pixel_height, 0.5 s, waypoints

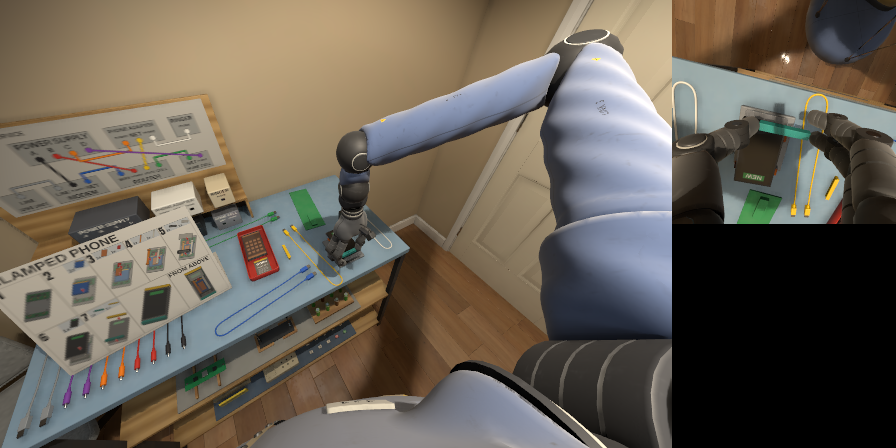R 42 599 458, -1 100 0, -76 0 -64, 63, tips 0 -43 176, 15 39 178, -15 46 178. Base. Head -15 45. Camera 694, 0 71 70, 100 0 0

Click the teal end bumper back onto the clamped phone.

R355249084500500499485t500505499i500500500m500493499 B500500500
